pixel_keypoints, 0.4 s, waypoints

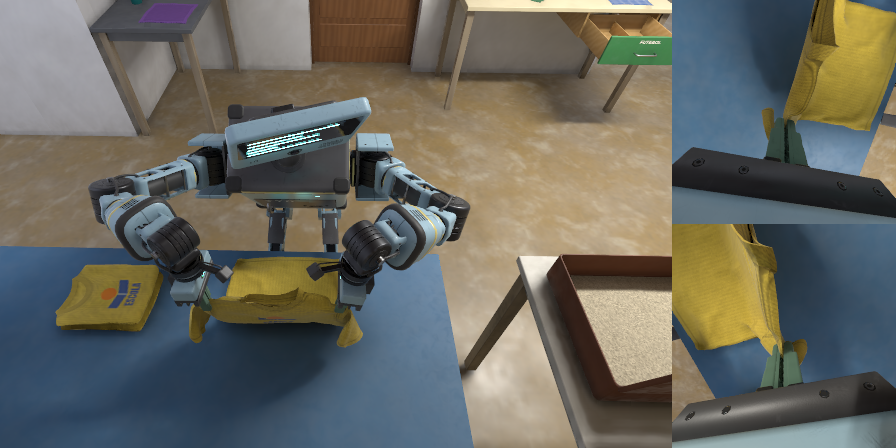R -290 179 884, 6 70 71, -4 71 -70, 3. L 9 181 869, -23 68 70, 0 -71 70, 2. Base. Camera 1000, 0 -65 -76

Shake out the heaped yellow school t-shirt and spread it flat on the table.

R356627515372666510369675516 L509631513500671509501680515
